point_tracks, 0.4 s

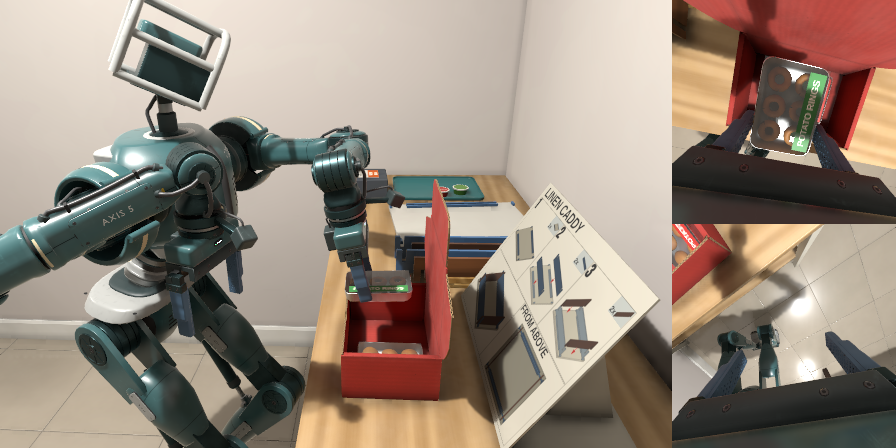R -182 119 739, 2 91 40, -40 38 -84, 110. L 51 100 882, 25 89 39, -7 42 -91, 79. Base. Camera 587, -2 -92 -40
0: (201.6, 229.7, 0.691)
1: (236.4, 282.7, 0.794)
2: (183.0, 328.2, 0.685)
10: (347.7, 218.9, 0.835)
11: (363.8, 295.2, 0.836)
12: (364.6, 265.8, 0.927)
base: (0.000, 0.000, 0.000)

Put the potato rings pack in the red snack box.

0: (201.6, 229.6, 0.691)
1: (236.4, 282.6, 0.794)
2: (183.0, 328.0, 0.685)
10: (347.6, 218.8, 0.835)
11: (363.9, 294.1, 0.839)
12: (364.6, 266.5, 0.924)
base: (0.014, -0.038, 0.000)
